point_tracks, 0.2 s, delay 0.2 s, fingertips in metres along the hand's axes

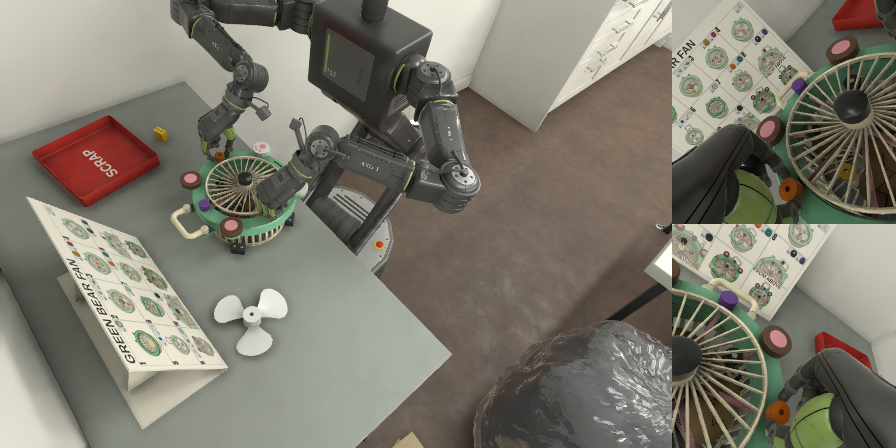R -300 -178 1136, -11 60 79, -83 38 -40, 12, tips 16 29 125, 15 67 125, 6 44 72, -10 40 64, -22 39 58. L -150 -33 1045, -12 60 79, 90 -28 34, 12, tips 14 -27 124, 15 -65 126, 6 -44 72, -10 -40 64, -21 -39 58. Base. Camera 962, 12 -60 -79
0: (213.6, 117.2, 1.041)
1: (224.2, 151.9, 1.143)
2: (212.7, 155.8, 1.130)
3 thumb: (0.016, 0.029, 0.125)
4 index: (0.015, 0.067, 0.125)
5 middle: (0.006, 0.044, 0.072)
6 ring: (-0.010, 0.040, 0.064)
7 little: (-0.022, 0.039, 0.058)
10: (271.6, 174.3, 0.950)
11: (277.9, 207.2, 1.050)
12: (265.0, 210.9, 1.039)
13 thumb: (0.014, -0.027, 0.124)
14 index: (0.015, -0.065, 0.126)
15 middle: (0.006, -0.044, 0.072)
16 ring: (-0.010, -0.040, 0.064)
17 little: (-0.021, -0.039, 0.058)
base: (0.000, 0.000, 0.000)

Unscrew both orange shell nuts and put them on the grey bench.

0: (213.8, 117.3, 1.040)
1: (222.1, 152.5, 1.140)
2: (214.9, 155.2, 1.131)
3 thumb: (0.016, 0.038, 0.123)
4 index: (0.016, 0.060, 0.125)
5 middle: (0.006, 0.043, 0.073)
7 little: (-0.021, 0.039, 0.058)
10: (272.1, 174.7, 0.949)
11: (275.5, 208.1, 1.048)
12: (267.7, 210.7, 1.040)
13 thumb: (0.014, -0.036, 0.122)
14 index: (0.016, -0.056, 0.123)
15 middle: (0.006, -0.043, 0.072)
16 ring: (-0.010, -0.041, 0.064)
